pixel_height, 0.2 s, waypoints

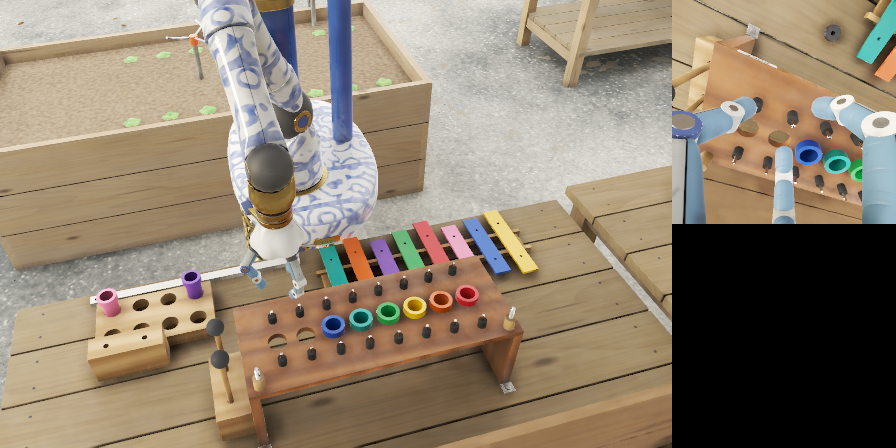R -121 798 735, -2 100 0, 99 2 15, 55, tips 0 -36 146, 31 18 147, -31 18 146. Base. Camera 1040, -2 67 74, 100 3 0

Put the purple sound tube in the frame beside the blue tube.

R255269236501500500499t500500500i500500500m500500500 B500500500
